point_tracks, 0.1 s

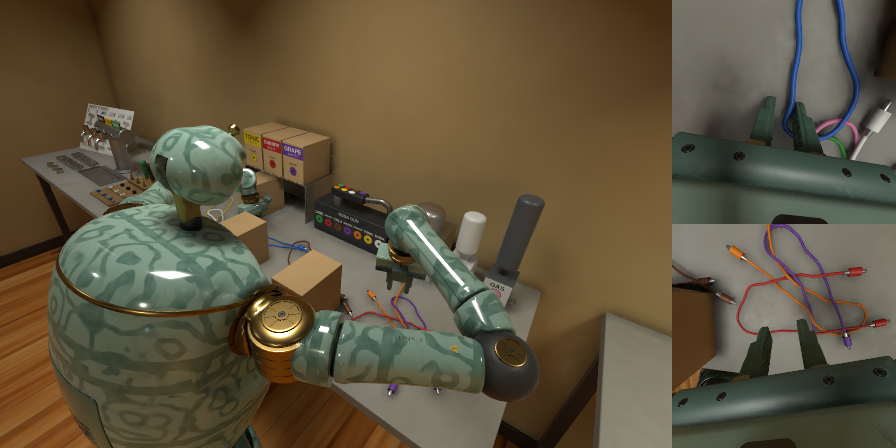R 152 151 804, 5 71 70, 96 17 -24, 31. L -314 24 1333, 14 92 37, -63 37 -68, 21. Base. Camera 732, 4 -86 -51
0: (402.3, 253.0, 0.720)
1: (387.1, 282.7, 0.810)
2: (408.0, 287.2, 0.798)
10: (250.5, 201.0, 1.288)
11: (253.3, 230.9, 1.319)
12: (261.3, 227.1, 1.347)
base: (0.000, 0.000, 0.000)

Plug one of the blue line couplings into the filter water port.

0: (402.4, 252.9, 0.720)
1: (387.2, 282.6, 0.810)
2: (408.0, 287.2, 0.798)
10: (250.0, 196.4, 1.279)
11: (252.1, 226.9, 1.309)
12: (261.2, 222.6, 1.340)
